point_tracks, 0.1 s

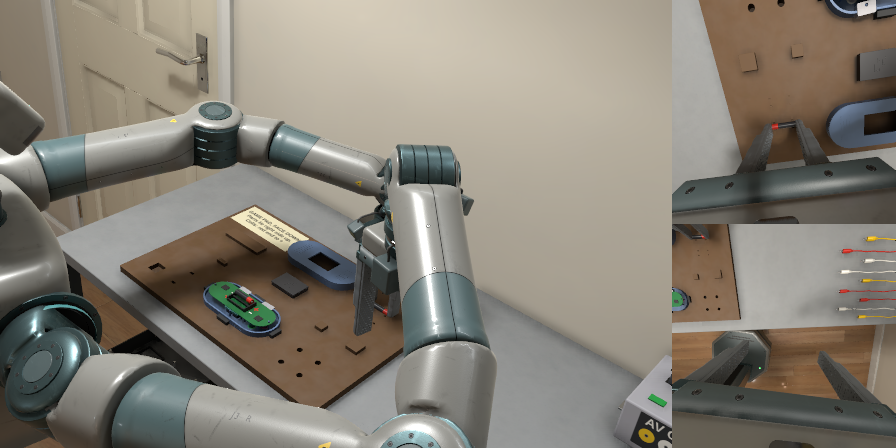R 76 167 991, -7 84 54, 58 47 -66, 128. L 88 149 1479, -7 84 54, -72 -41 55, 43. Base. Camera 945, 6 -84 -54
0: (406.1, 278.3, 0.927)
1: (359.9, 322.0, 1.040)
2: (434.1, 389.8, 0.942)
10: (388.1, 249.5, 1.414)
11: (368.9, 293.9, 1.496)
12: (394.2, 309.5, 1.461)
base: (0.000, 0.000, 0.000)

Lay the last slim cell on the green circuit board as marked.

0: (406.2, 278.3, 0.927)
1: (360.0, 322.0, 1.040)
2: (434.2, 389.8, 0.942)
10: (388.3, 246.7, 1.411)
11: (369.8, 291.8, 1.492)
12: (394.0, 306.7, 1.459)
